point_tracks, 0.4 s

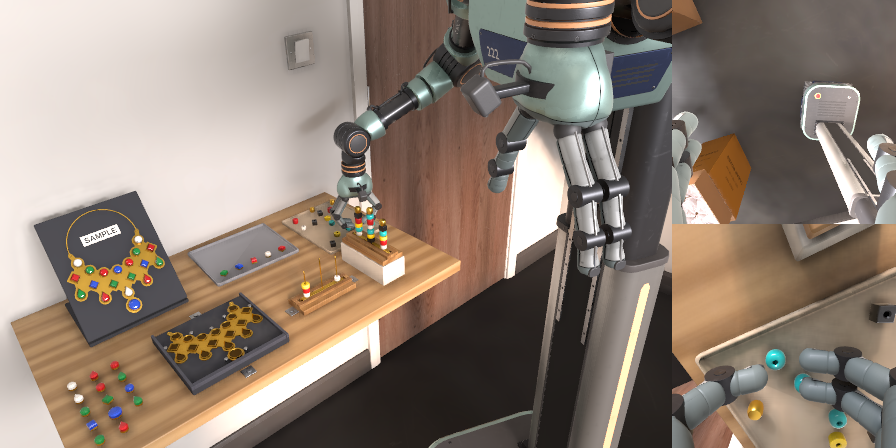R 54 2 1429, 7 87 50, -95 21 -22, 21, tips 0 -20 130, 12 18 131, -12 18 131. L 182 -11 486, 8 87 49, -29 -45 84, 126, tips 0 75 145, 12 -74 147, -12 -74 147. Base. Camera 739, -8 -87 -49
0: (353.4, 181.7, 1.369)
1: (363.6, 222.1, 1.433)
2: (348.5, 225.4, 1.424)
3: (0.000, -0.020, 0.130)
4: (0.012, 0.018, 0.131)
5: (-0.012, 0.018, 0.131)
10: (559.4, 73.6, 0.426)
11: (497.6, 178.2, 0.547)
12: (600.6, 251.8, 0.424)
13: (0.000, 0.075, 0.145)
14: (0.012, -0.074, 0.147)
15: (-0.012, -0.074, 0.147)
base: (0.000, 0.000, 0.000)

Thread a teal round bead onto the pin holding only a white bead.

0: (357.0, 182.7, 1.371)
1: (367.1, 222.9, 1.435)
2: (352.2, 226.4, 1.425)
10: (558.0, 73.7, 0.427)
11: (496.5, 178.3, 0.548)
12: (599.2, 251.8, 0.425)
